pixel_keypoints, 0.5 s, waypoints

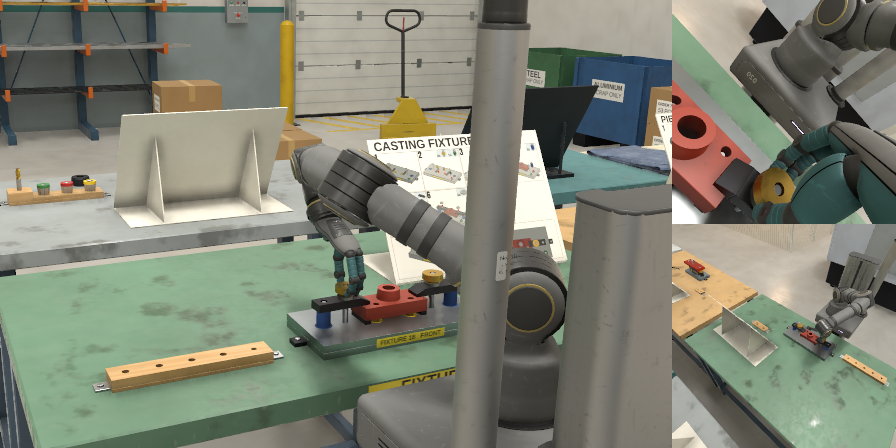R 17 104 1410, -1 96 28, 45 25 -86, 27, tips 14 19 104, 20 58 105, 5 59 105. Base. Camera 578, 2 -96 -28

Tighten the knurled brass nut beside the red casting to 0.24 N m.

R510487500501584501517598499t500498500i500502500m500502500 B500500500
